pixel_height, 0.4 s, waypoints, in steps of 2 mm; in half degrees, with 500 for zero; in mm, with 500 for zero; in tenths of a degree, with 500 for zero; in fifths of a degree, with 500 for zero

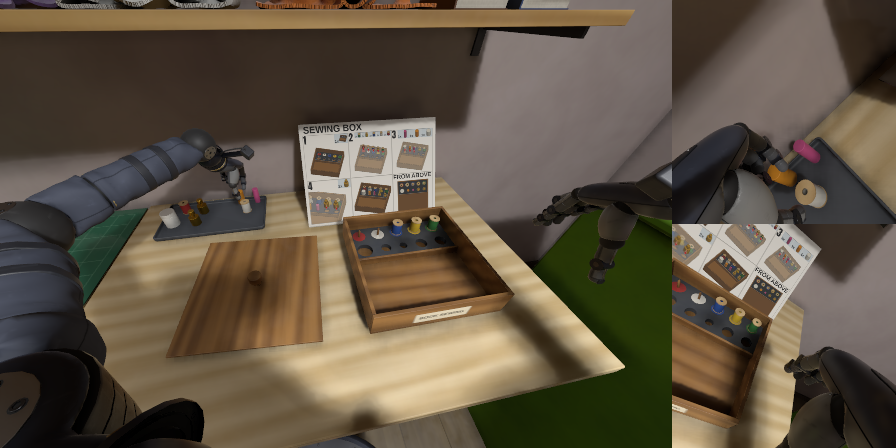R 363 273 257, 0 100 0, 0 0 100, 96, tips 15 -12 123, 21 106 124, 4 106 125, -13 107 122, -28 104 102. L -301 425 630, -1 100 0, 0 0 -100, 25, tips 15 -20 124, 15 -74 125, 7 -44 74, -10 -40 66, -21 -39 59. Base. Head 20 42. Camera 1310, 0 67 74, 100 0 0

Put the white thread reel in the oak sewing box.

R566243518 L243201420500500500501t500500500i500500500m500500500r500500500l500500500 B500500500 E500500
